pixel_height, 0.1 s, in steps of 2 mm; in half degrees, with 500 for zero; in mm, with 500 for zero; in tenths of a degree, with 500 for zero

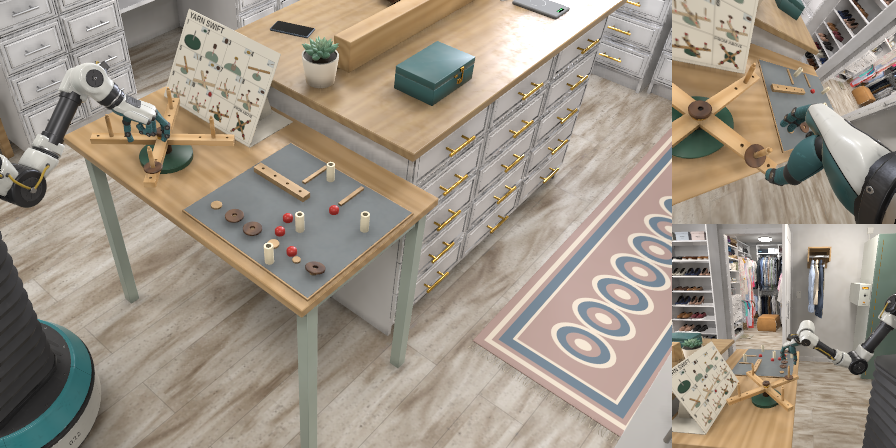R -485 1100 1499, 1 100 0, 99 -1 14, 72, tips 15 3 124, 24 91 126, 6 90 125, -10 40 65, -22 39 59. Base. Camera 2088, 1 69 73, 100 -2 0

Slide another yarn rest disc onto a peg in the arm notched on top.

R147138491500487500501t500500500i500500500m500500500r500500500l501500499 B500500500
